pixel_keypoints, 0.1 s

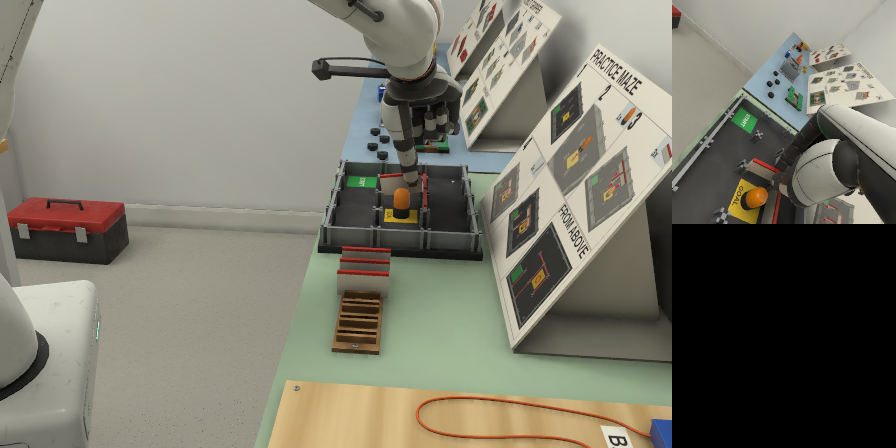R 117 -82 1075, 12 87 47, 19 -49 85, 0, tips 21 57 176, 24 77 178, 9 64 89, -14 61 79, -31 59 72. Camera 442, 1 -91 -41

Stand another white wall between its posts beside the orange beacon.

R572313500573428501575420501t503517494i502484494m500500500r500500500l501499500
